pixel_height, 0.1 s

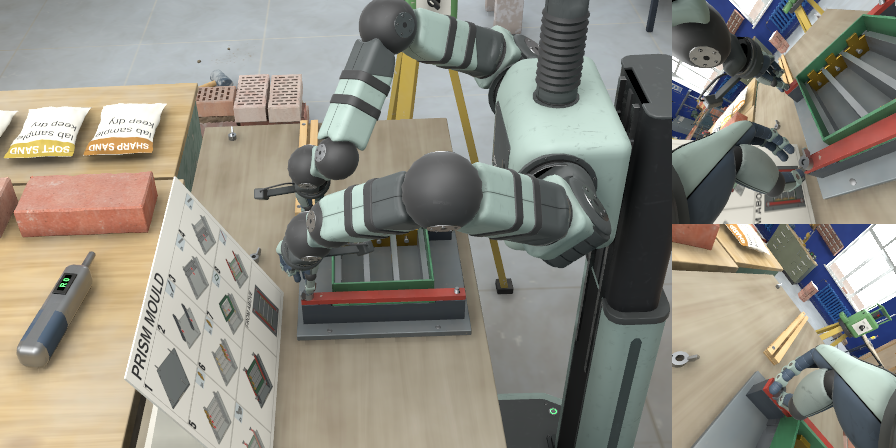R -99 986 1258, -1 100 1, -2 -1 100, 0, tips 0 33 101, 17 32 99, 10 55 107, -8 34 49. L -97 960 1051, 0 100 1, 35 1 -94, 22, tips 13 -22 104, 20 -56 105, 5 -56 105, -8 -34 55. Base. Camera 1065, -3 63 78, 100 5 0

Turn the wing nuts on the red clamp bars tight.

R310215075499485497500t517523490i500498500m493476489r500501498 L305280105500500500501t500500500i500500501m500500500r500500500 B500500500
